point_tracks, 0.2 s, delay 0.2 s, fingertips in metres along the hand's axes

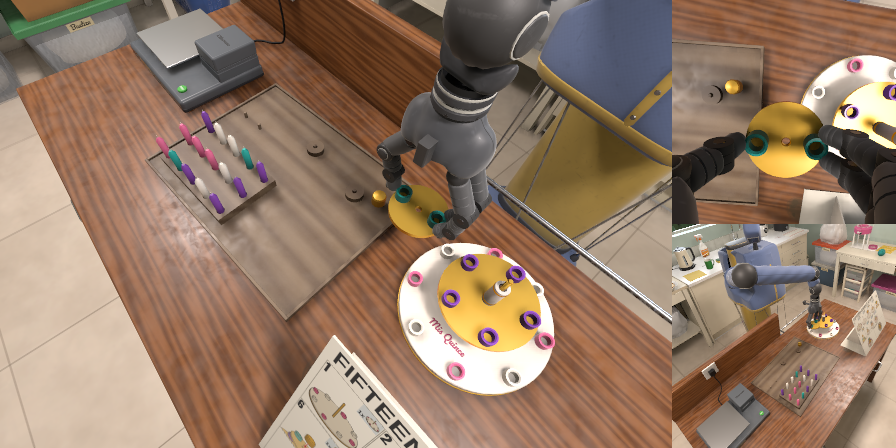R 125 -35 495, 0 50 87, 70 62 -35, 76, tips 0 -51 176, 15 46 178, -15 49 178. Camera 594, 0 -50 -86
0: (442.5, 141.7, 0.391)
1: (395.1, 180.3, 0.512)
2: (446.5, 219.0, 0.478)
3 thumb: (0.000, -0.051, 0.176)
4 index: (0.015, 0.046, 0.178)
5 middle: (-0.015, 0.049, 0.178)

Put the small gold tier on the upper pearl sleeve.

0: (527.5, 178.9, 0.342)
1: (458.3, 215.3, 0.461)
2: (510.4, 254.0, 0.431)
3 thumb: (0.000, -0.034, 0.175)
4 index: (0.015, 0.036, 0.177)
5 middle: (-0.015, 0.035, 0.176)
